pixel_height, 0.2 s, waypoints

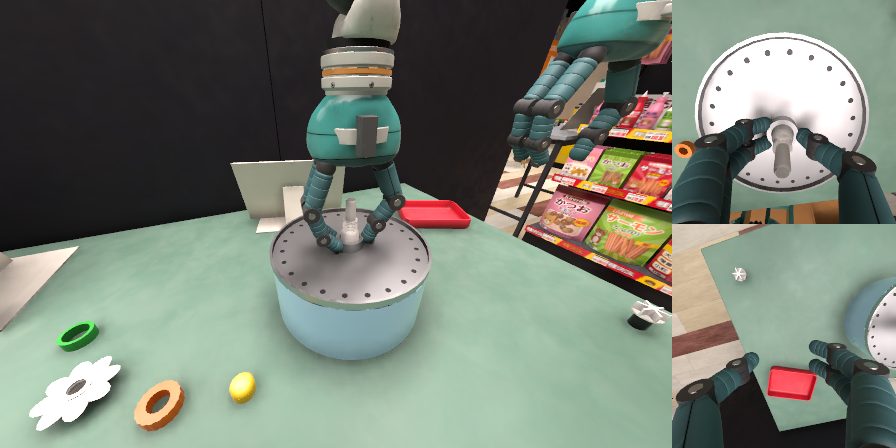R 267 57 278, 0 100 0, -98 0 -19, 55, tips 0 -36 146, 12 35 147, -12 35 147. L 18 146 229, 1 100 0, 98 -1 20, 25, tips 0 22 145, 12 -21 146, -12 -20 146. Base. Head -11 30. Camera 251, 0 50 87, 100 0 0

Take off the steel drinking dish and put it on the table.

R557148195500500500501t500500500i500501501m500500500 L351208139500501500485t500485495i500512496m500510497 B500500500 E501500
